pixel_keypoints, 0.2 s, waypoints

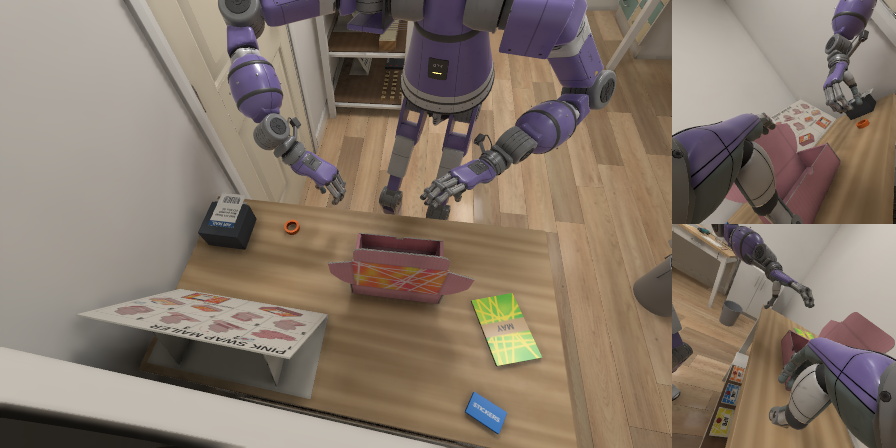R -14 -87 899, 22 57 79, 85 29 -44, 35, tips 15 22 124, 21 72 126, 4 72 125, -13 73 122. L 258 -53 827, -46 73 51, 71 -4 70, 96, tips 15 37 106, 21 -130 107, 4 -131 108, -13 -131 104. Base. Camera 828, -10 -53 -84

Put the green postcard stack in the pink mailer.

R483403499488448497501454501t500501500i500500500m500500500r500500500 L634409499613467500591467499t500500500i500500500m500500500r500500500 B505518466
